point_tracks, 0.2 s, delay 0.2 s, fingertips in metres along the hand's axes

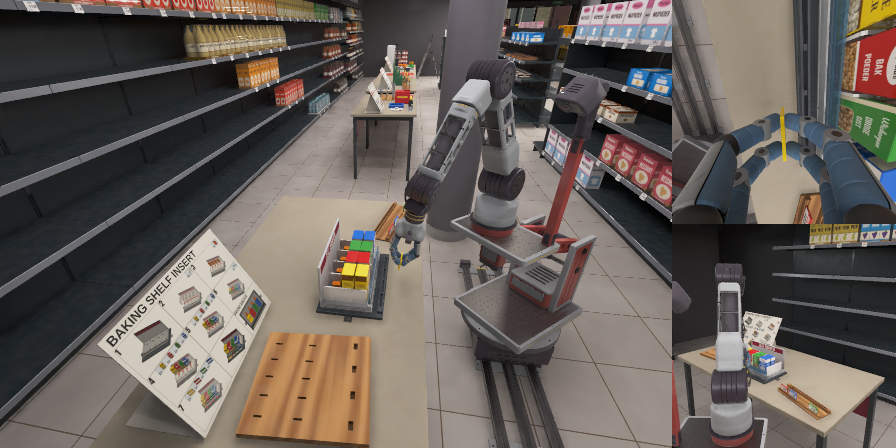R 213 111 1129, -15 84 52, -96 -26 13, 0, tips 18 -9 146, 18 6 146, -18 7 146, -18 -8 147. Base. Camera 747, -4 -87 -49
0: (410.0, 226.4, 1.067)
1: (403.2, 257.9, 1.128)
2: (397.2, 256.3, 1.130)
3 thumb: (0.018, -0.009, 0.146)
4 index: (0.018, 0.006, 0.146)
5 middle: (-0.018, 0.007, 0.146)
6 ring: (-0.018, -0.008, 0.147)
base: (0.000, 0.000, 0.000)

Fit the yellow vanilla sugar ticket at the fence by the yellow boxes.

0: (404.3, 244.2, 0.994)
1: (396.0, 276.5, 1.056)
2: (389.6, 274.6, 1.057)
3 thumb: (0.018, 0.000, 0.142)
4 index: (0.018, -0.007, 0.140)
5 middle: (-0.018, -0.006, 0.141)
6 ring: (-0.018, 0.006, 0.141)
